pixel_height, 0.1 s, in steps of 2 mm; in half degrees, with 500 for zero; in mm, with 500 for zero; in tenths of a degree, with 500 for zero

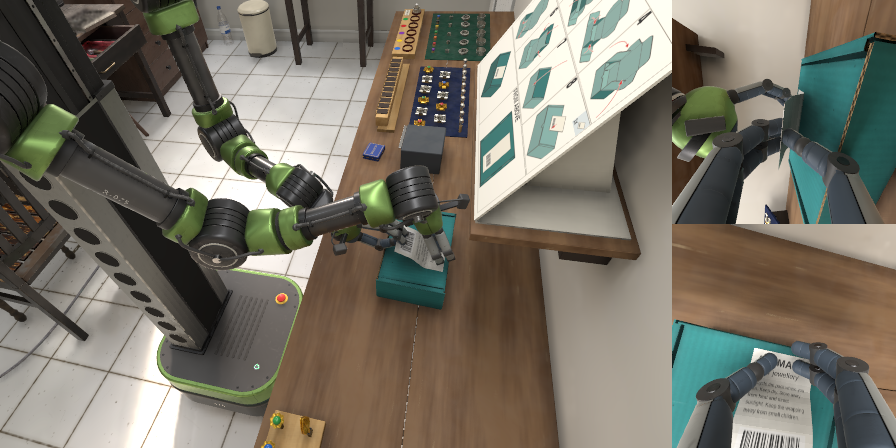R 162 693 508, 37 92 -13, 2 -15 -99, 15, tips 0 -16 144, 12 17 147, -12 16 146. L 75 675 532, 95 15 -28, -14 99 4, 0, tips 0 6 144, 12 -6 146, -12 -6 146. Base. Camera 1581, -7 76 65, 100 9 0

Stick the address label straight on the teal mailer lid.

R441251442500500501503t500497502i500500500m500500500 L399238452500500499501t500499499i500501499m500502499 B500500500
